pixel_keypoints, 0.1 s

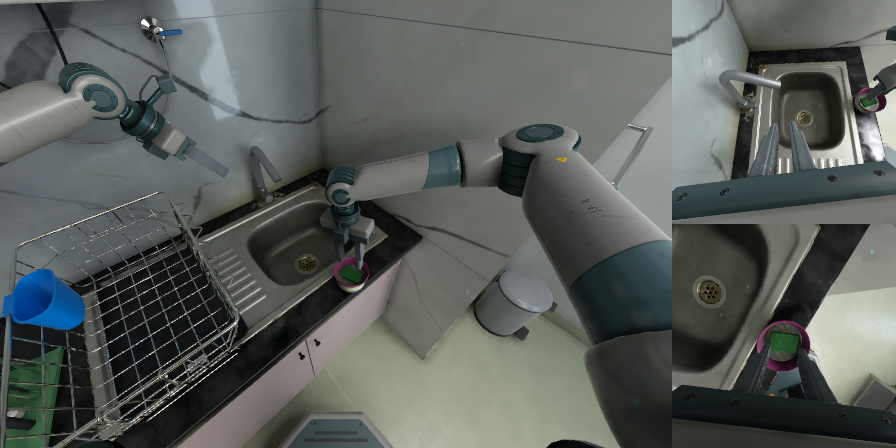R 42 107 703, 10 73 68, 88 25 -40, 46. L -299 -142 624, 36 28 89, 75 48 -45, 18. Base. Head 0 46. Camera 1532, 0 -69 -72

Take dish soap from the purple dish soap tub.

R509521534503557529523567532 L340376500 B500500500 E499500
